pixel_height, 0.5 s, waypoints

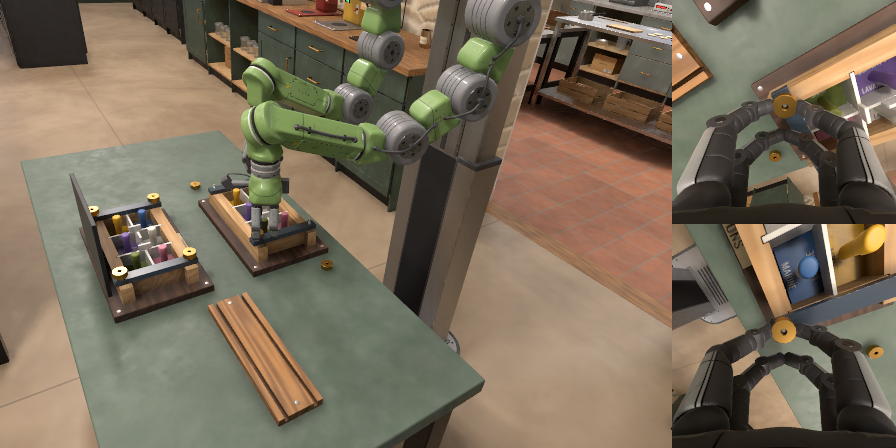R -152 611 1168, 0 100 0, -97 0 -25, 18, tips 18 -17 146, 18 18 146, -18 6 142, -18 -6 142. L -103 609 869, 1 100 0, -8 0 100, 19, tips 18 18 146, 18 -17 146, -18 -5 142, -18 6 142. Base. Camera 697, 5 55 83, 100 -9 0

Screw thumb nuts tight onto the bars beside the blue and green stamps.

R260168087500500500505t500497500i500503500m500503500r500497500 L265230089499499501504t500503501i500497501m500497501r500503501 B500500500
